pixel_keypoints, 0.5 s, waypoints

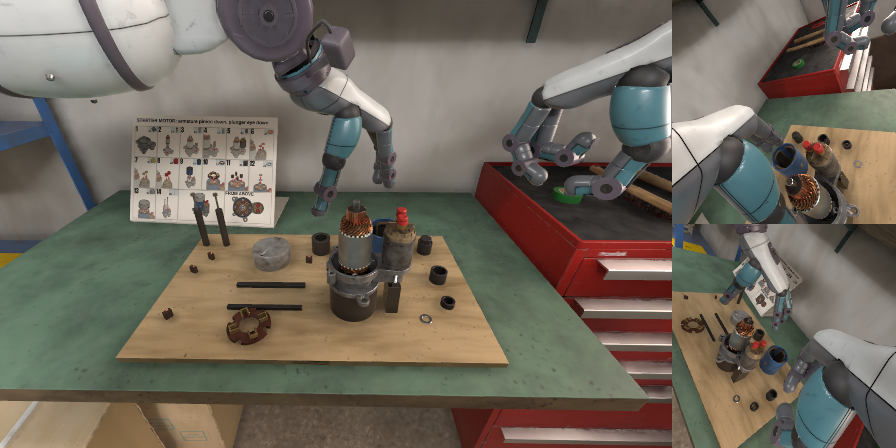R 248 -40 336, 0 85 52, -52 -44 73, 7, tips 24 39 134, 26 78 136, 9 54 93. L 31 -52 445, 0 85 52, -71 37 -60, 119, tips 21 14 152, 30 -129 154, 6 -130 154. Base. Camera 437, 0 -86 -52

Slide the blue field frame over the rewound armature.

Rt500500500i500500500m500500500 L541301609505431629564408566t500492501i500505501m500508500 B500500500
